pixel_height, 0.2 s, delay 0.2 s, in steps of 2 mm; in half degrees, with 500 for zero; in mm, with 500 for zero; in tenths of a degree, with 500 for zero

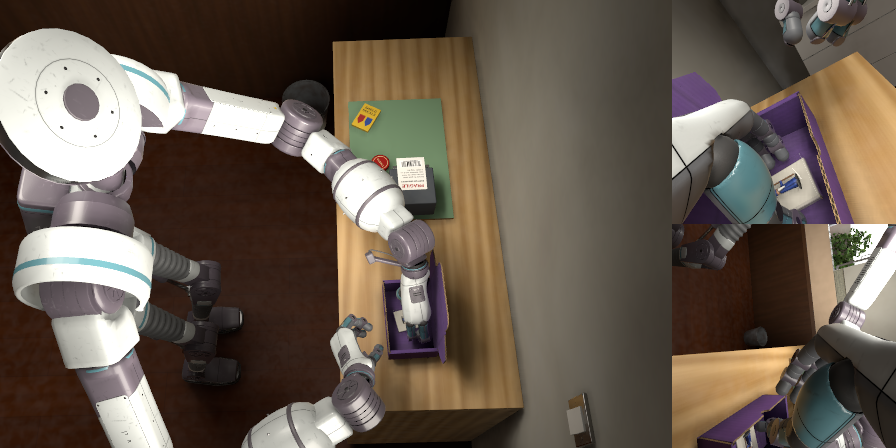R 33 1451 365, 51 76 40, -62 0 79, 31, tips 22 33 153, 30 84 155, 6 84 154. L 138 1567 451, 0 100 0, -23 1 97, 65, tips 21 -15 153, 30 -100 155, 5 -100 155. Base. Camera 2393, -3 91 42, 100 3 0

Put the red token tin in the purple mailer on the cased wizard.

R369340471500500500499t500499500i500500500m499500501 L410309440500500500509t500504500i500495500m500495500 B500500500
